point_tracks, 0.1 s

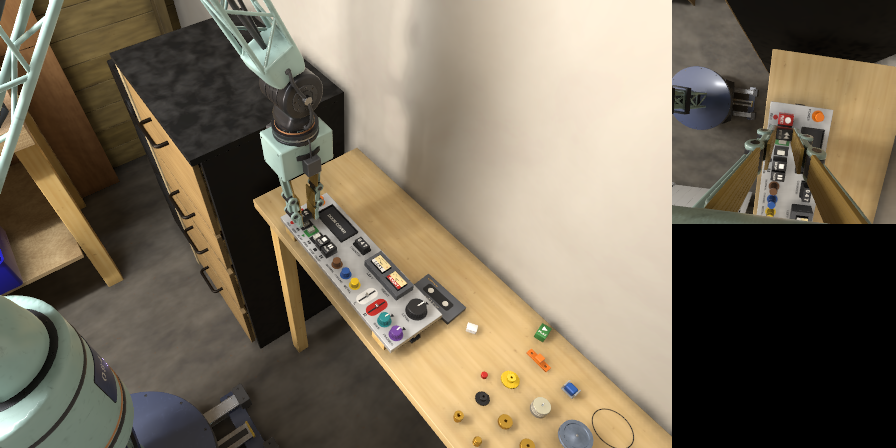R -71 -27 1136, 2 63 77, 82 -46 35, 29. Base. Camera 947, -2 -63 -78
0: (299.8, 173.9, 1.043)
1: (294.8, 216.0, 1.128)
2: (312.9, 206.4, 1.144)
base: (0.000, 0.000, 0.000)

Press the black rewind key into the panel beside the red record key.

0: (300.1, 177.0, 1.050)
1: (296.9, 217.8, 1.136)
2: (311.5, 210.0, 1.150)
